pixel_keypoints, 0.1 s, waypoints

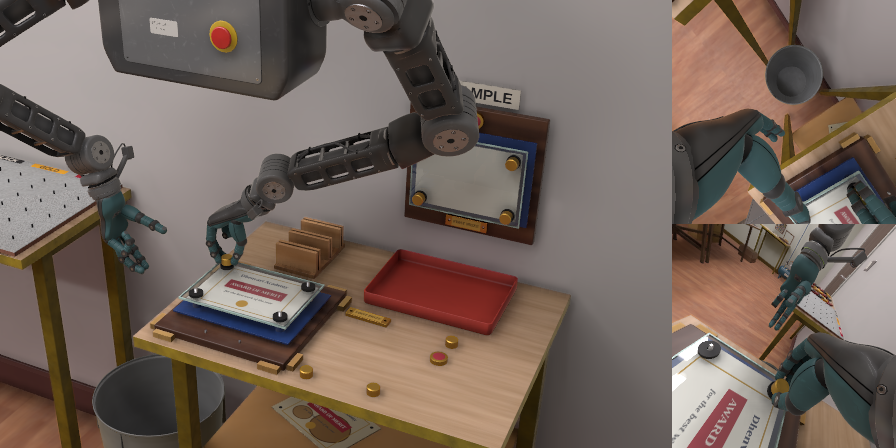R -220 67 1870, -4 88 48, -90 -23 36, 16, tips 16 30 124, 24 62 126, 6 61 125, -10 44 55. L -373 49 1864, 78 62 -8, 47 -66 -59, 96, tips 15 12 123, 24 -106 124, 6 -106 125, -10 -41 66. Base. Camera 1025, 1 -88 -47

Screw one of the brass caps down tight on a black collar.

R388470501395551501388546500t501514496i499493498m500494497r500499501 L271479500t500500500i500500501m500500500r500500500 B500500501
